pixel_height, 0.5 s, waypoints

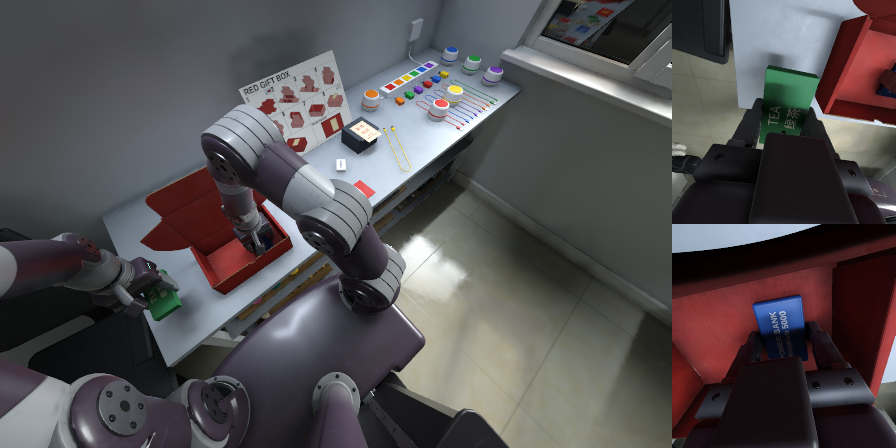R -251 693 337, -6 100 7, 78 0 63, 68. L -419 559 133, 0 100 0, 77 0 63, 55. Base. Camera 711, 0 86 50, 100 0 0

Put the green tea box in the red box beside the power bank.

R255233072501500500499 L163289152500500500495 B500500500
